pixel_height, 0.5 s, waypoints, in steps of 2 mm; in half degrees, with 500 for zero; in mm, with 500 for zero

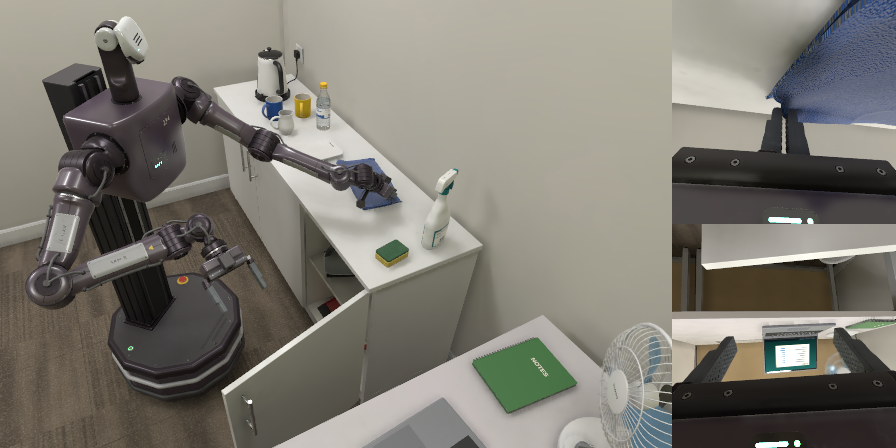R -214 926 819, 56 57 -60, 73 0 68, 110. L 233 1029 1417, 58 67 46, -62 0 78, 4. Camera 1802, 2 64 77, 100 -2 0

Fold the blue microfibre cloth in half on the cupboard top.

R243295438500500500500 L392193386500499500530
